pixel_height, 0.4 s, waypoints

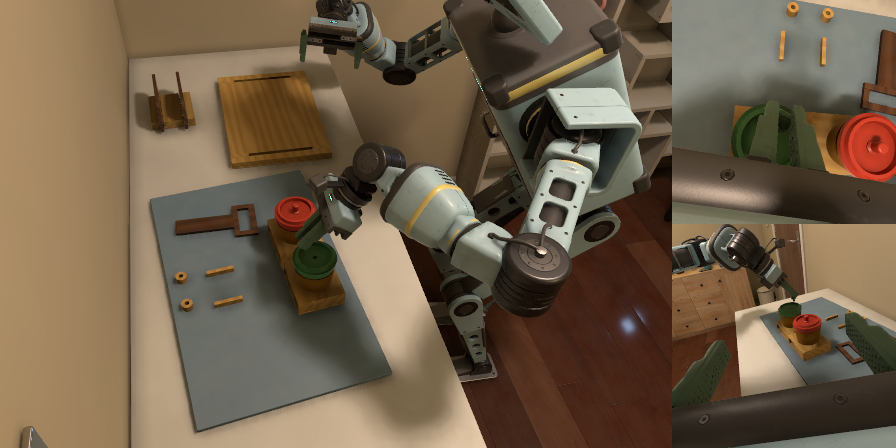R 24 737 1193, -4 7 -100, -100 -7 4, 110. L -17 845 751, -60 79 -14, -22 0 98, 12. Base. Camera 1006, 4 73 68, 100 -5 0

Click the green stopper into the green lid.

R329058269 L313241155500499500488 B500500500
